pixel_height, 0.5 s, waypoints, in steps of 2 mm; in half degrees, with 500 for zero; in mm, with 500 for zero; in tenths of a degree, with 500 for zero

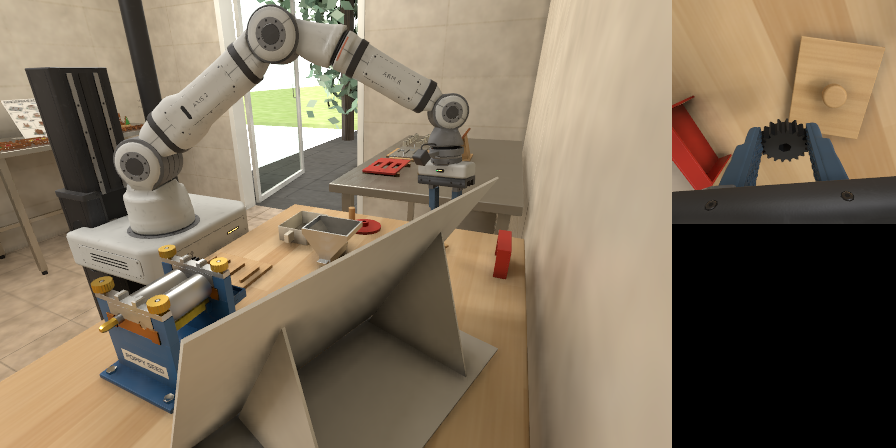R 238 301 734, 5 100 -8, -71 9 70, 39. Base. Camera 1245, -1 39 92, 100 2 0

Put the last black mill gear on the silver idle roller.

R385213489465465548491 B500500500
